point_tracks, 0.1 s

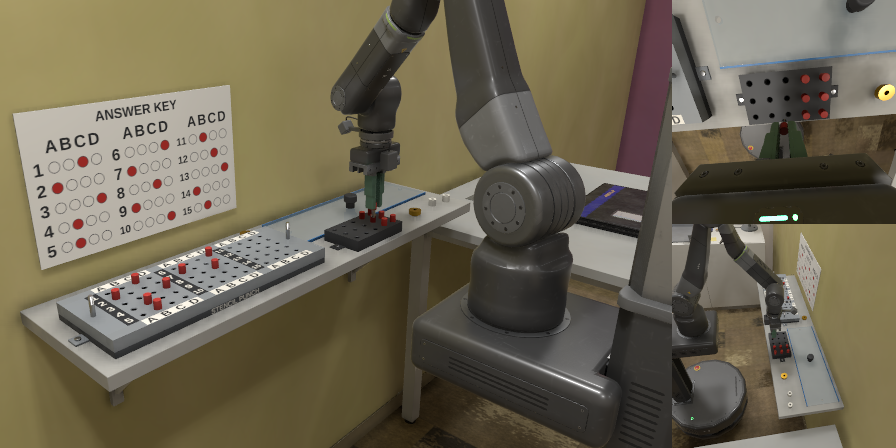R 79 -46 1265, -1 93 36, 66 -26 71, 11. Base. Camera 498, 1 -93 -36
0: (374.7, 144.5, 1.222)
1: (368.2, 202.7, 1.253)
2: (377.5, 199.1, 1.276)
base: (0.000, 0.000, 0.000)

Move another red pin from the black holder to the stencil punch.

0: (359.3, 141.9, 1.192)
1: (353.9, 201.3, 1.226)
2: (362.1, 198.2, 1.244)
